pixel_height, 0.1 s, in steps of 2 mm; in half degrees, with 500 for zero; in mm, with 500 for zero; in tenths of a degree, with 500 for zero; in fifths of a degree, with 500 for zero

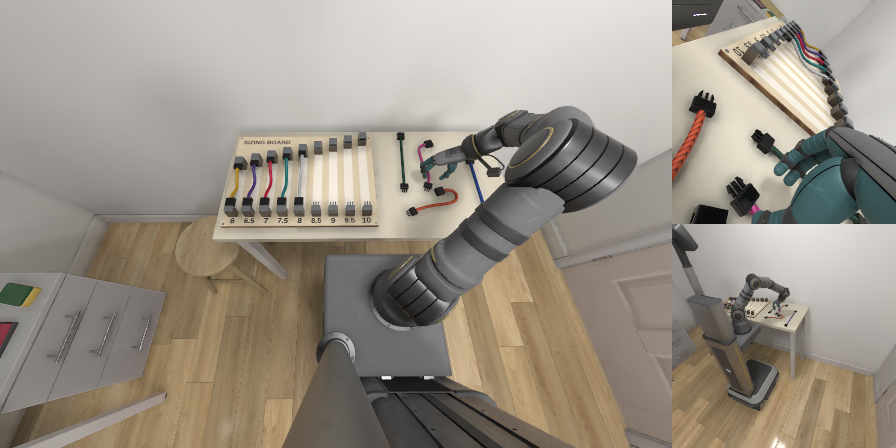R 299 565 415, 0 100 0, -98 0 20, 36, tips 13 15 104, 18 64 106, 3 64 105. Base. Head 0 66. Camera 1415, 0 91 41, 100 0 0

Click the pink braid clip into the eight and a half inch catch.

R430180415500483501499t501500500i500501500m500500500 B500500500
